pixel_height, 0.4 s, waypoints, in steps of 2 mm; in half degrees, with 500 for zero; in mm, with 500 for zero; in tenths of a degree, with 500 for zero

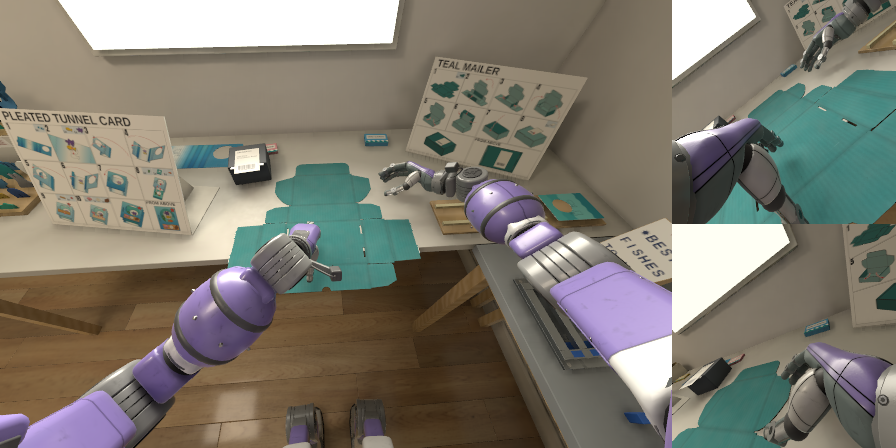R 150 468 498, -88 47 -6, -5 3 100, 65, tips 15 7 124, 21 87 126, 4 87 125, -12 87 122. L -57 495 270, 0 100 7, -8 7 -99, 96, tips 15 12 123, 21 -106 124, 4 -106 125, -12 -107 122. Base. Camera 1329, 0 80 59, 100 0 0

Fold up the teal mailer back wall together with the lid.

R384178433492506529501t500500500i500500500m500500500r500501500 L316257414i500500500m500500500 B500500500
